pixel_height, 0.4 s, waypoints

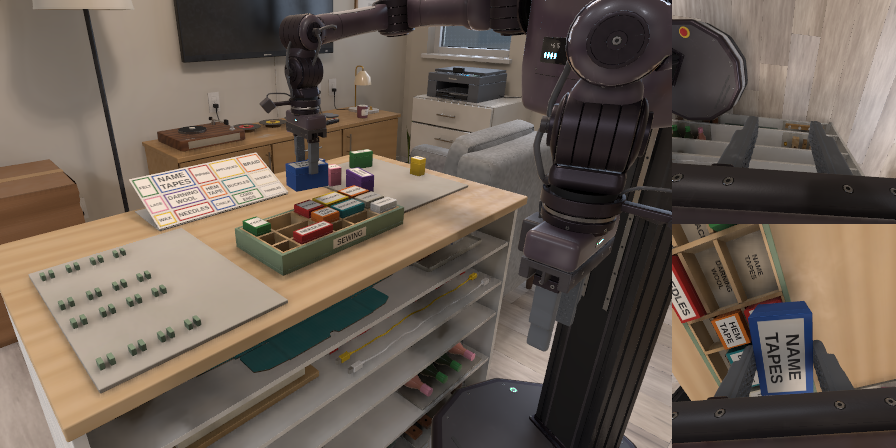R -68 313 1026, 0 100 0, -51 0 86, 54. L 230 299 401, 0 100 0, -72 0 -69, 51. Base. Camera 467, 0 41 91, 100 0 0

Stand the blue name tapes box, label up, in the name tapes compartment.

R282182135500477501497 L552324167500500500500 B500500500
